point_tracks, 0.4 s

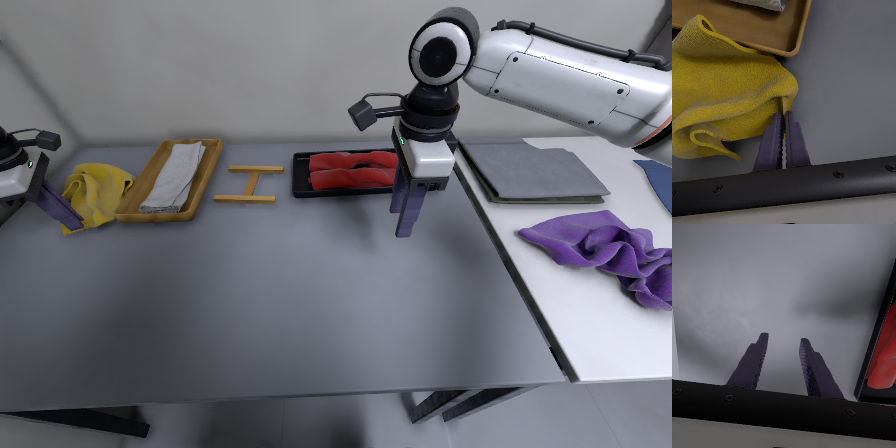R 112 -10 477, 0 67 74, -4 -74 67, 46. L -579 -4 608, -2 64 77, 41 71 -57, 5. Base. Head 0 48. Camera 467, 0 -67 -74
0: (414.2, 159.1, 0.388)
1: (403.2, 231.7, 0.455)
2: (395.7, 204.2, 0.499)
10: (27.7, 180.2, 0.515)
11: (72.8, 225.2, 0.600)
12: (74.3, 217.1, 0.615)
base: (0.000, 0.000, 0.000)
head: (-0.001, 0.839)

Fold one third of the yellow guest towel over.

0: (414.3, 159.1, 0.388)
1: (403.2, 231.7, 0.455)
2: (395.8, 204.1, 0.499)
10: (3.7, 173.6, 0.473)
11: (55.9, 222.7, 0.559)
12: (58.2, 213.8, 0.574)
